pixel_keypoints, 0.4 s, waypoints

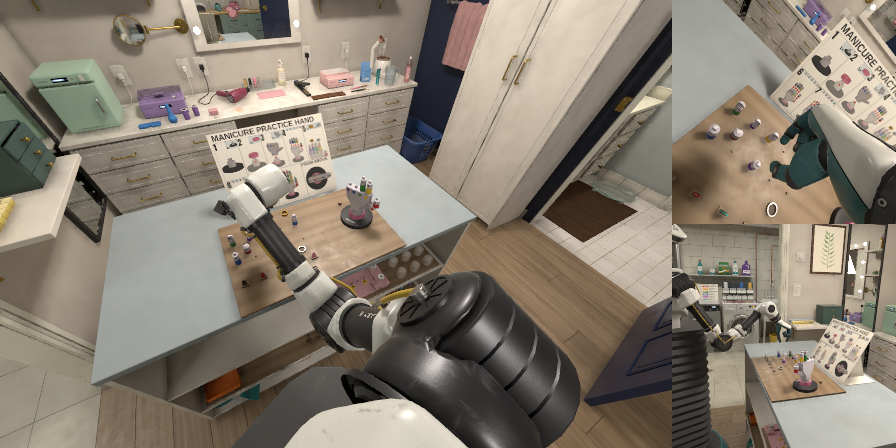R -216 -5 722, -1 68 73, -58 -60 55, 15, tips 15 26 124, 15 69 125, 7 43 74, -10 40 66, -22 39 60. Base. Head -48 46. Camera 677, 2 -69 -73

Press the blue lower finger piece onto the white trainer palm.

R383492522401539522391529517t500499500i500500500m500500500r500500500l500500500 B500500500 E501500
